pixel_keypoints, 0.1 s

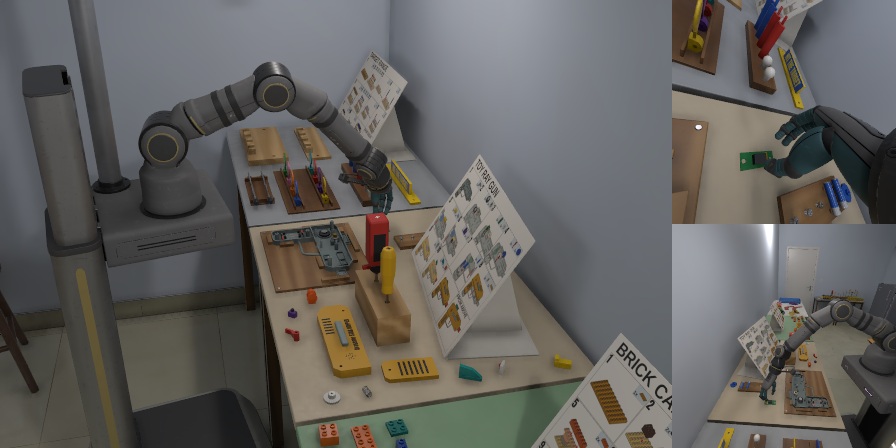R 117 -29 1888, -3 87 49, 48 -42 77, 29, tips 12 18 105, 20 60 106, 5 60 106. Base. Camera 901, -1 -89 -46

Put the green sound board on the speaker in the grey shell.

R546421501542488501544478500t500502500i500498500m500498499
